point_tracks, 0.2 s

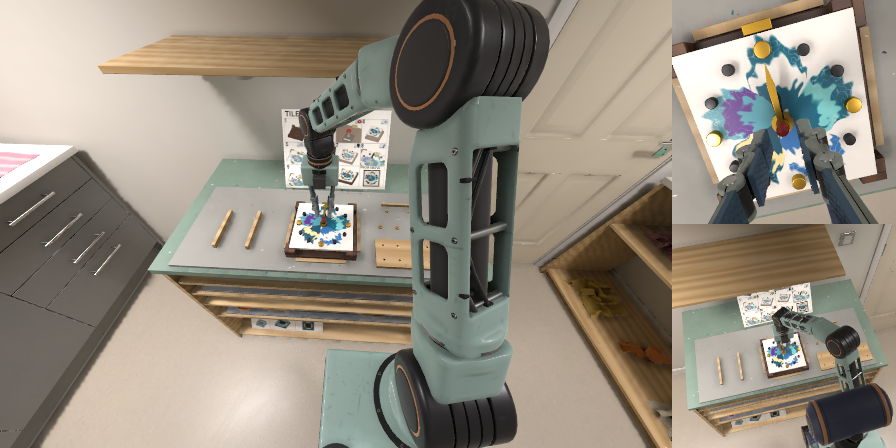R -40 -43 710, 0 65 76, 100 3 -3, 27. Base. Camera 1490, 0 -65 -76
0: (320.4, 179.0, 0.619)
1: (315.1, 209.1, 0.711)
2: (329.7, 209.6, 0.709)
base: (0.000, 0.000, 0.000)

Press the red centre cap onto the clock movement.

0: (320.6, 164.6, 0.581)
1: (308.7, 198.2, 0.673)
2: (336.6, 199.1, 0.671)
